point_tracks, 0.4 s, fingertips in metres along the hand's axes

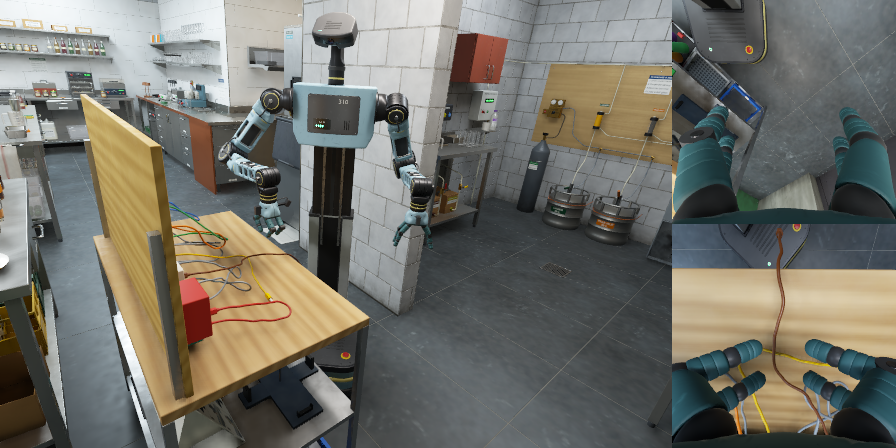R -247 41 1342, -6 92 40, 63 34 -70, 37, tips 19 -27 111, 19 26 111, -19 27 111, -19 -26 111. L 293 70 1387, -5 92 39, 100 8 -5, 112, tips 19 66 131, 19 -66 131, -19 -66 131, -19 66 131. Base. Camera 1540, 5 -92 -39
0: (267.6, 203.6, 1.294)
1: (264.4, 231.3, 1.362)
2: (272.0, 236.9, 1.322)
3 thumb: (0.019, -0.027, 0.111)
4 index: (0.019, 0.026, 0.111)
5 middle: (-0.019, 0.027, 0.111)
6 ring: (-0.019, -0.026, 0.111)
10: (416.2, 212.1, 1.340)
11: (429.3, 242.7, 1.384)
12: (394.5, 240.0, 1.390)
13 thumb: (0.019, 0.066, 0.131)
14 index: (0.019, -0.066, 0.131)
15 middle: (-0.019, -0.066, 0.131)
16 ring: (-0.019, 0.066, 0.131)
base: (0.000, 0.000, 0.000)

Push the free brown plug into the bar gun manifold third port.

0: (272.7, 214.4, 1.332)
1: (269.4, 241.0, 1.399)
2: (277.2, 246.6, 1.360)
4 index: (0.019, 0.027, 0.111)
10: (416.2, 212.0, 1.340)
11: (429.3, 242.7, 1.384)
12: (394.5, 240.0, 1.390)
